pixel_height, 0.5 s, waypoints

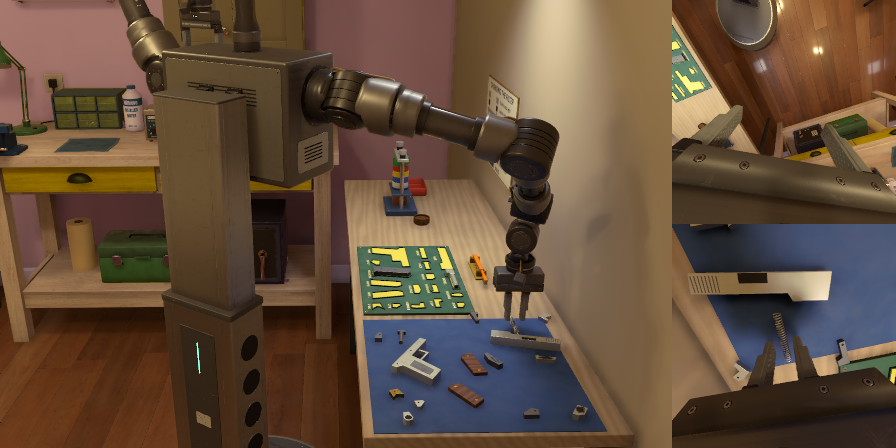R 430 832 1538, 0 100 0, -100 0 1, 25. L -387 285 2122, 0 100 0, -84 0 55, 110. Base. Camera 863, 0 36 93, 100 0 0

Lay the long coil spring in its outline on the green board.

R514317023500500500500 L202052578 B500500500
